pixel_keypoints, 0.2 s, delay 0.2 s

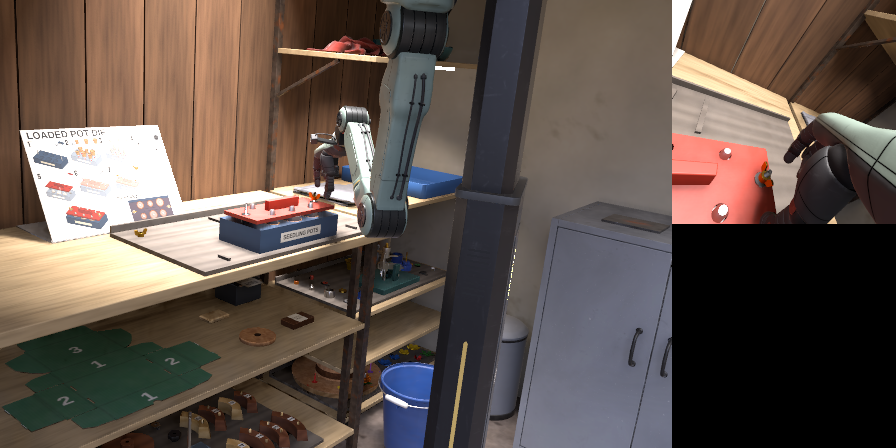R -40 -106 1902, -12 92 37, -30 -39 87, 48, tips 19 10 148, 20 101 149, 8 52 89, -13 48 79. Base. Camera 528, 8 -96 -25

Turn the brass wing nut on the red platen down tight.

R497388496499455496484441495t501495501i500507501m500500500r500500500 B500500500
